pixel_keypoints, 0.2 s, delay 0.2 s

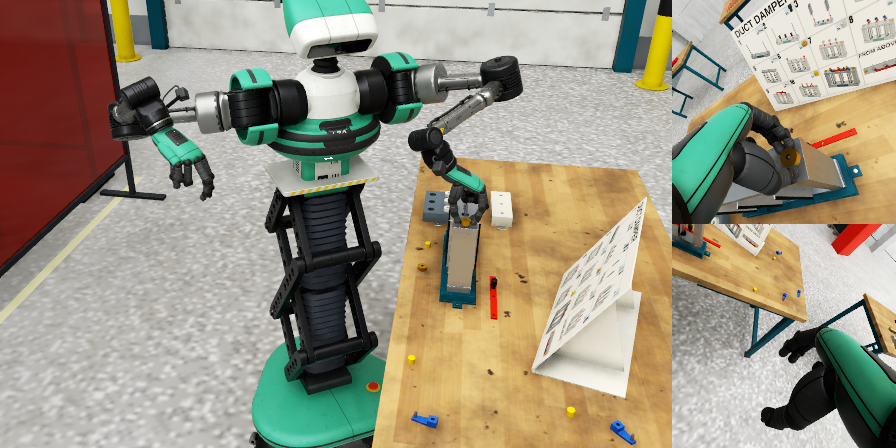R -311 -77 1501, -2 87 50, 84 28 -46, 68, tips 15 5 124, 24 88 125, 6 88 125, -9 40 66, -21 39 59. L 308 -14 1648, 1 87 49, -100 2 0, 21, tips 14 -27 125, 24 -63 126, 7 -63 125, -10 -40 66, -22 -39 59. Base. Camera 1012, 0 -87 -49

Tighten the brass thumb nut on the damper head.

R350368500341437499370452501t500500500m500500500r500500500l501500500 L632421500624489501634491499t503484496i499506498m499506498r500500496l501499496 B500500500
